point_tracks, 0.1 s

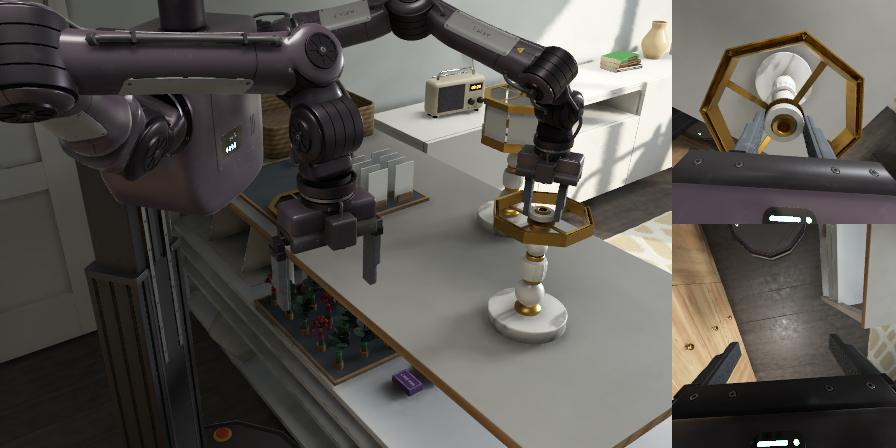R -10 77 847, 0 88 48, 88 -23 41, 110. L 393 -24 1285, 1 88 48, 88 22 -42, 46. Base. Camera 1594, -1 -88 -48
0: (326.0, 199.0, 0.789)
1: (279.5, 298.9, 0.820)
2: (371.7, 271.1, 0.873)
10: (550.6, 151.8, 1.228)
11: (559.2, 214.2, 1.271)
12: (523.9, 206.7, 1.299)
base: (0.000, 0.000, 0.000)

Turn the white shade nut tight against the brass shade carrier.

0: (326.2, 199.1, 0.789)
1: (279.6, 299.0, 0.820)
2: (371.8, 271.3, 0.873)
10: (550.4, 152.6, 1.228)
11: (553.3, 216.8, 1.265)
12: (529.3, 205.6, 1.306)
